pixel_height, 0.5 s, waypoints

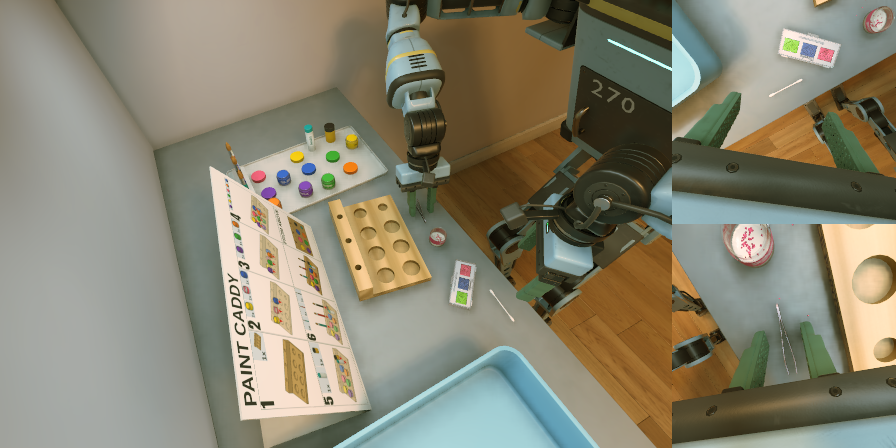R 153 669 527, 5 96 -27, -98 -1 -19, 34. L 266 513 272, -12 99 4, 32 0 95, 86. Base. Camera 683, -7 80 59, 100 8 0

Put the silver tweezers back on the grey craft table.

R420208014500500500466 L526267170500500500500 B500500500
